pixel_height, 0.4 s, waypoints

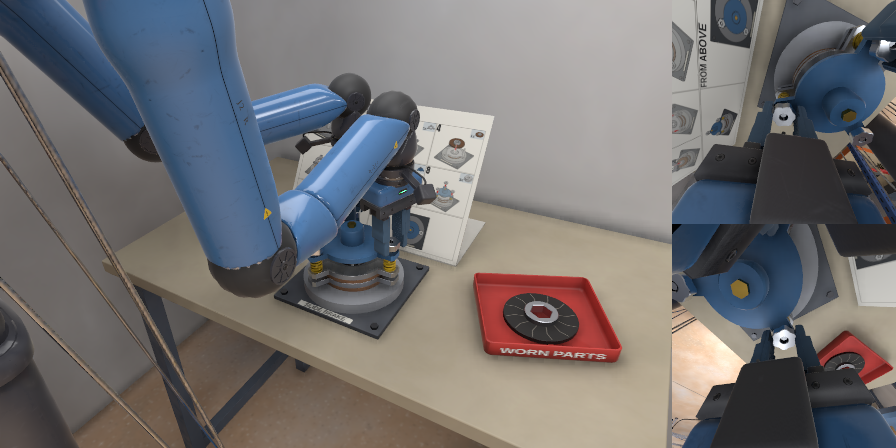R 74 465 698, 0 100 -1, 78 0 62, 32. L 11 465 815, 0 100 0, -38 0 -93, 32. Base. Camera 586, -2 52 85, 100 4 0

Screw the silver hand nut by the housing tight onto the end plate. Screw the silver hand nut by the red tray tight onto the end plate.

R390241121501601499468 L351209122500601500468 B500500500
